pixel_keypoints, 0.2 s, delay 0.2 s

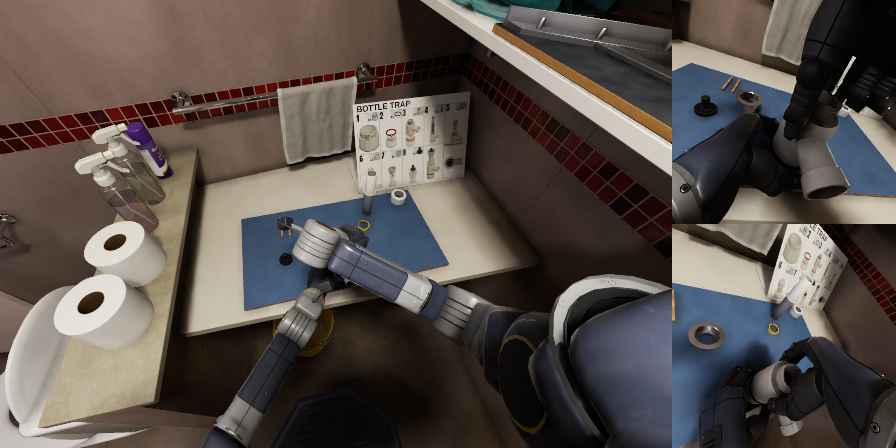R 20 79 691, 3 62 78, 52 -68 52, 52, tips 15 13 124, 23 79 125, 6 80 126, -10 43 56, -22 42 51. L 21 132 759, 73 2 68, 48 69 -54, 53, tips 16 -12 124, 24 -79 125, 7 -81 125, -10 -43 56, -22 -41 51. Base. Head -14 52. Camera 1520, 0 -61 -79

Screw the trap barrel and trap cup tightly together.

R506501500501557505513532494t502537491i498481496m500481494r500499500l500500500 L473576500514586497499552503t501505500i500495500m500496500r500500500l501501501 B500500500 E501500
